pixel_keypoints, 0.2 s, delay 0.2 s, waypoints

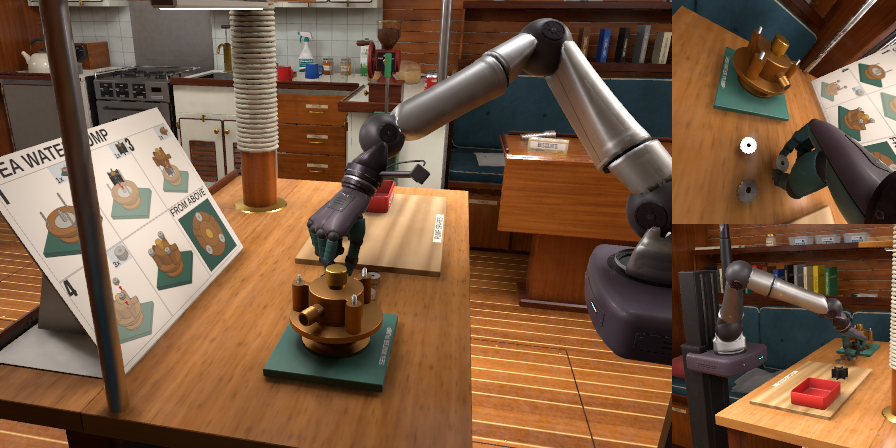R 8 81 922, 0 93 36, -69 26 -68, 9, tips 14 30 124, 15 63 124, 6 45 62, -10 42 56, -22 42 51. Base. Camera 432, 1 -93 -36

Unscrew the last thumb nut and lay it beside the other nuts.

R504480505508579501500584508t501510498i501492498m500500500r500500500l501499501 B500500500
